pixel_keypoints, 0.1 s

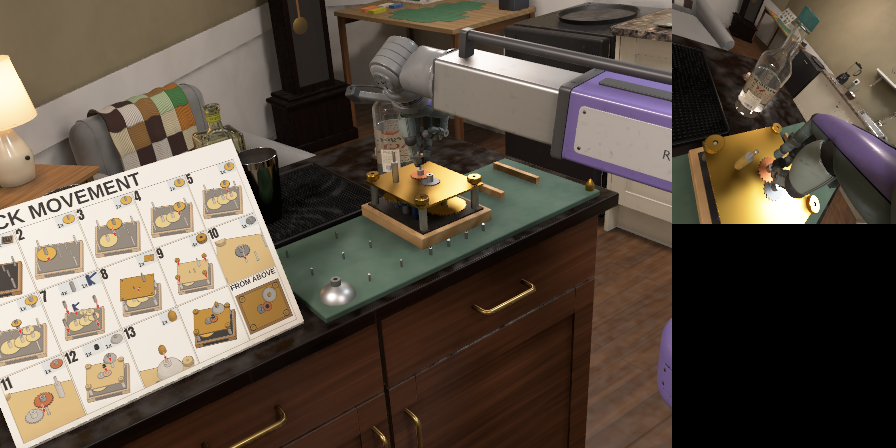R 152 -123 1242, 13 89 45, 40 -46 79, 8, tips 15 36 122, 24 60 122, 6 59 123, -8 29 66, -17 31 59. Base. Camera 599, -12 -89 -45

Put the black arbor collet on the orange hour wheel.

R576307503580406505583400500t500506498i499498500m500496498r500500498l501500501
